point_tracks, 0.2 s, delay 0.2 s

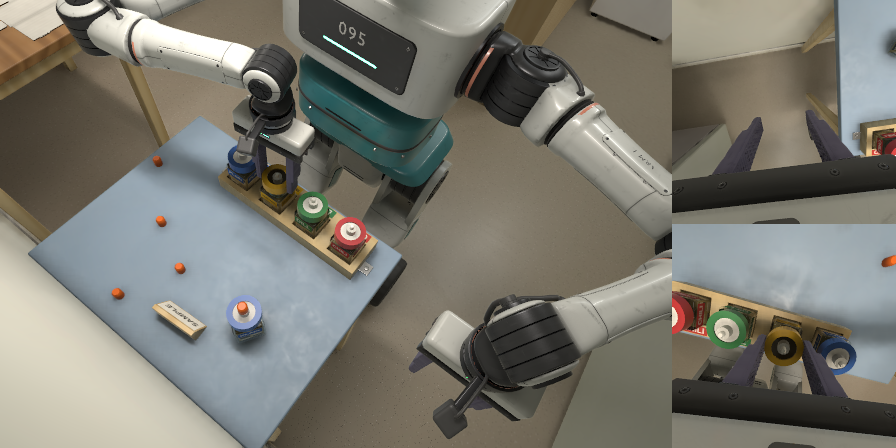R -113 -89 818, -8 46 88, -87 -47 16, 57. L 148 223 602, -9 46 88, -79 -57 21, 68. Base. Camera 800, 9 -46 -88
0: (273.4, 136.7, 0.712)
1: (293.1, 185.7, 0.811)
2: (259.4, 167.7, 0.824)
10: (471.4, 366.6, 0.496)
11: (413.7, 360.3, 0.611)
12: (466.6, 400.7, 0.592)
base: (0.000, 0.000, 0.000)

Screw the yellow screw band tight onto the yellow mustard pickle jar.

0: (273.8, 138.7, 0.716)
1: (291.1, 186.0, 0.817)
2: (262.0, 170.4, 0.828)
